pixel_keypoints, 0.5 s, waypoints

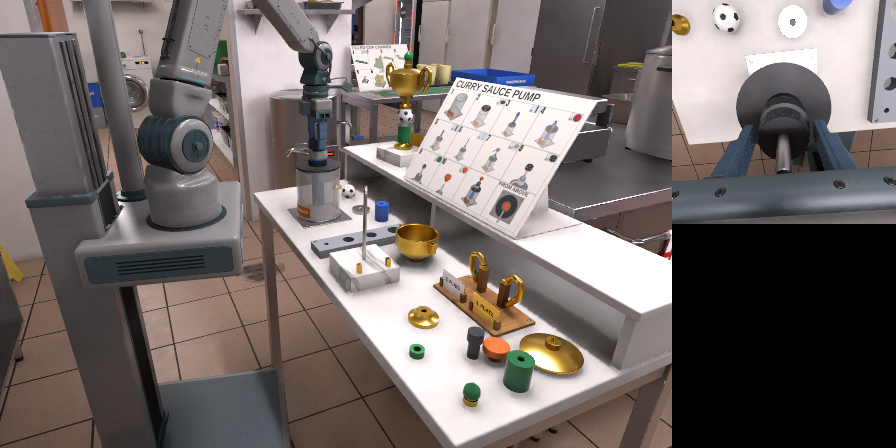R -52 -227 1246, 0 91 41, 40 38 -84, 59. Base. Camera 527, 0 -91 -41

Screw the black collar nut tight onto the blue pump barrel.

R480310500466375477495377523 B500500500
